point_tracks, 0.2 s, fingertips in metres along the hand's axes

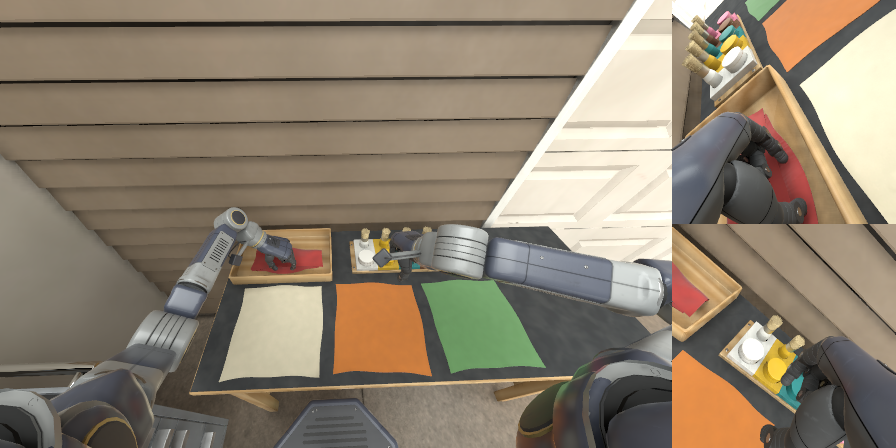R 150 103 551, 0 69 72, -12 -72 69, 29, tips 15 17 125, 15 77 125, 6 44 74, -10 40 66, -21 39 59. L -178 148 762, -1 70 72, -100 2 -3, 25, tips 15 -19 125, 15 -75 126, 6 -43 75, -10 -40 66, -21 -39 60. Base. Camera 673, 0 -70 -72
0: (407.2, 232.7, 0.465)
1: (399.0, 273.6, 0.535)
2: (393.0, 256.9, 0.568)
3 thumb: (0.015, 0.017, 0.125)
4 index: (0.015, 0.077, 0.125)
5 middle: (0.006, 0.044, 0.074)
6 ring: (-0.010, 0.040, 0.066)
7 little: (-0.021, 0.039, 0.059)
10: (276.3, 244.3, 0.676)
11: (276.0, 266.6, 0.761)
12: (289.4, 266.3, 0.762)
13 thumb: (0.015, -0.019, 0.125)
14 index: (0.015, -0.075, 0.126)
15 middle: (0.006, -0.043, 0.075)
16 ring: (-0.010, -0.040, 0.066)
17 little: (-0.021, -0.039, 0.060)
base: (0.000, 0.000, 0.000)

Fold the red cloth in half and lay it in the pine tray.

0: (407.2, 232.7, 0.465)
1: (399.1, 273.7, 0.535)
2: (393.0, 256.9, 0.568)
3 thumb: (0.015, 0.016, 0.125)
4 index: (0.015, 0.077, 0.126)
7 little: (-0.022, 0.039, 0.059)
10: (276.3, 244.3, 0.676)
11: (276.9, 266.6, 0.761)
12: (288.5, 266.3, 0.762)
13 thumb: (0.015, -0.022, 0.125)
14 index: (0.015, -0.070, 0.126)
15 middle: (0.006, -0.044, 0.075)
17 little: (-0.022, -0.039, 0.060)
